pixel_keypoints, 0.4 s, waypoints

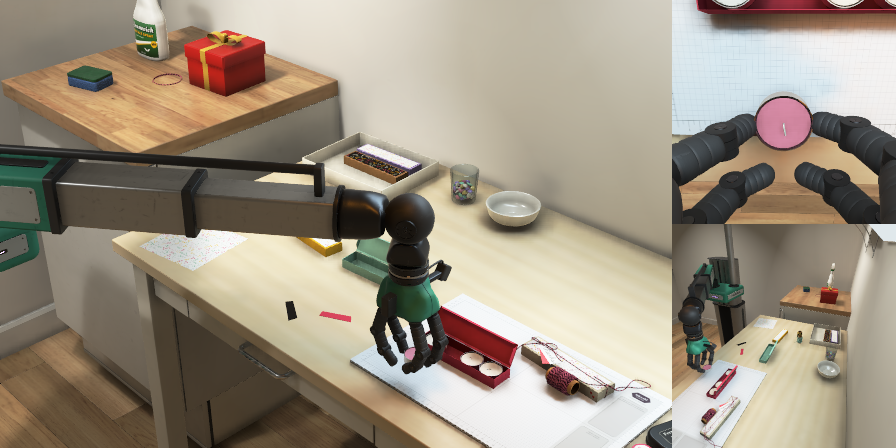R 111 207 1608, 2 87 49, 71 33 -62, 32, tips 18 -24 146, 18 24 147, -18 15 144, -18 -15 144. Camera 1790, -2 -87 -49

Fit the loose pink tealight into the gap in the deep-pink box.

R586588511579675510597688516t500507498i500491497m500501500r500499500
